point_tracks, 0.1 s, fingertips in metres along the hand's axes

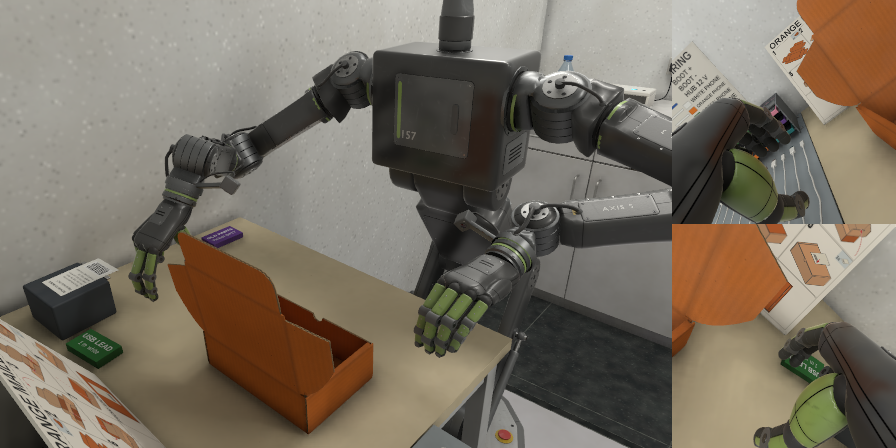R -290 99 919, 2 90 44, -57 37 -73, 74, tips 15 2 124, 23 91 126, 6 91 125, -10 40 67, -21 39 60. L 139 159 712, -38 92 7, 65 22 73, 52, tips 15 -14 124, 21 -80 125, 4 -81 125, -12 -81 122, -27 -83 109. Base. Camera 1402, -2 -90 -44
0: (158.6, 217.7, 0.866)
1: (190.8, 267.6, 0.953)
2: (148.0, 291.8, 0.885)
3 thumb: (0.015, 0.002, 0.124)
4 index: (0.023, 0.091, 0.126)
5 middle: (0.006, 0.091, 0.125)
6 ring: (-0.010, 0.040, 0.067)
7 little: (-0.021, 0.039, 0.060)
10: (472.5, 258.8, 0.704)
11: (450.2, 341.0, 0.738)
12: (423.5, 338.2, 0.685)
13 thumb: (0.015, -0.014, 0.124)
14 index: (0.021, -0.080, 0.125)
15 middle: (0.004, -0.081, 0.125)
16 ring: (-0.012, -0.081, 0.122)
17 little: (-0.027, -0.083, 0.109)
base: (0.000, 0.000, 0.000)

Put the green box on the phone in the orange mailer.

0: (122.4, 225.4, 0.844)
1: (157.9, 275.9, 0.931)
2: (111.9, 301.4, 0.861)
3 thumb: (0.014, 0.002, 0.124)
5 middle: (0.006, 0.092, 0.125)
7 little: (-0.021, 0.039, 0.059)
10: (472.6, 258.8, 0.704)
11: (450.1, 341.0, 0.738)
12: (423.4, 338.2, 0.685)
